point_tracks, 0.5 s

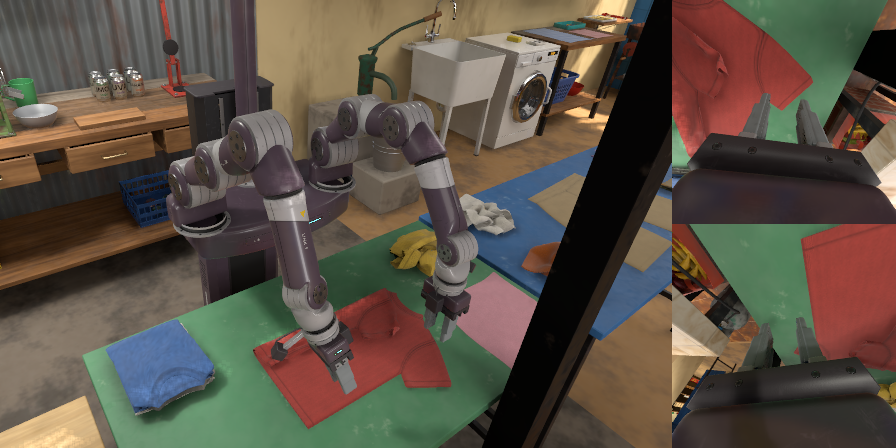R 14 307 950, 31 84 45, -48 -27 83, 34. L 230 236 1084, -6 84 54, 60 46 -65, 38. Base. Camera 1709, 6 -84 -55
0: (322.7, 333.6, 0.896)
1: (349.0, 385.8, 0.927)
2: (335.4, 370.9, 0.973)
10: (446.7, 286.6, 1.019)
11: (446.7, 335.5, 1.065)
12: (427.6, 319.9, 1.103)
base: (0.000, 0.000, 0.000)

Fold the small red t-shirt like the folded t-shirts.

0: (321.6, 343.9, 0.890)
1: (337.8, 406.0, 0.901)
2: (326.0, 391.3, 0.949)
10: (446.6, 286.7, 1.019)
11: (446.7, 335.5, 1.065)
12: (427.6, 320.0, 1.103)
